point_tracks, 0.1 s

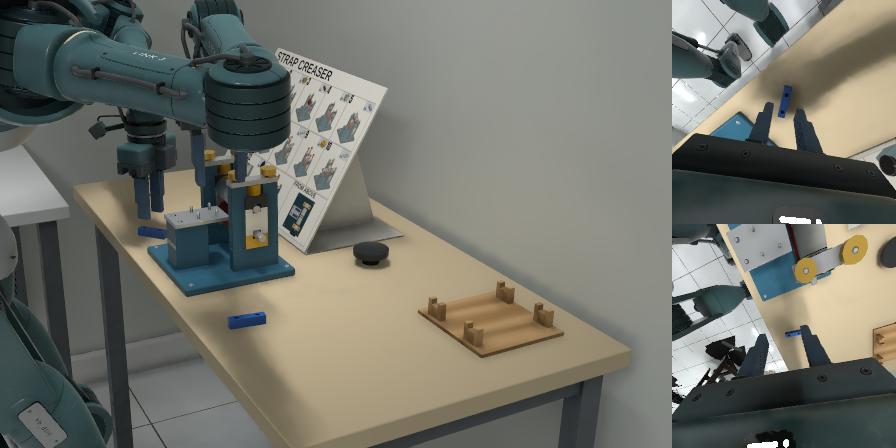R -162 -69 1265, -1 93 36, 94 -11 34, 45. L -316 -27 1545, -2 94 35, 38 -32 87, 30. Base. Camera 576, 1 -94 -35
0: (216.4, 88.7, 1.222)
1: (196.0, 175.9, 1.254)
2: (241.9, 171.4, 1.276)
10: (145.8, 139.1, 1.503)
11: (157.8, 203.0, 1.567)
12: (141.6, 211.9, 1.523)
base: (0.000, 0.000, 0.000)

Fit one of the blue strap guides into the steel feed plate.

0: (221.5, 105.1, 1.213)
1: (204.2, 194.2, 1.238)
2: (243.1, 185.9, 1.274)
10: (145.9, 138.9, 1.503)
11: (157.9, 202.8, 1.567)
12: (141.7, 211.7, 1.523)
